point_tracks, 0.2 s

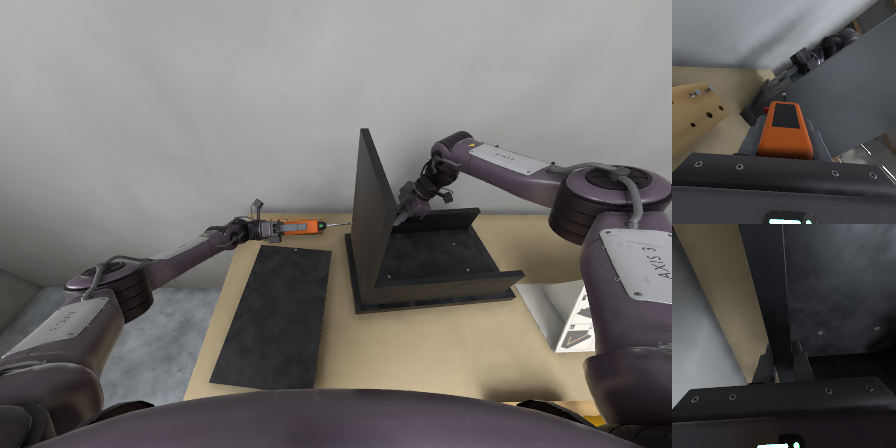R 196 -15 739, -42 61 67, 9 77 -63, 18. L -104 9 728, 100 -7 5, 4 -2 -100, 42. Base. Head 0 50. Camera 1431, 0 -64 -77
0: (418.9, 193.0, 0.658)
1: (392.9, 214.1, 0.751)
2: (395.9, 222.7, 0.727)
10: (265.5, 228.4, 0.722)
11: (301.9, 225.7, 0.697)
12: (303.8, 225.9, 0.759)
base: (0.000, 0.000, 0.000)
head: (-0.001, 0.871)

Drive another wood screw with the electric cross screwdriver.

0: (416.1, 197.0, 0.666)
1: (391.4, 219.4, 0.753)
2: (392.9, 224.0, 0.740)
10: (271.5, 227.8, 0.722)
11: (308.3, 225.1, 0.703)
12: (309.3, 225.1, 0.754)
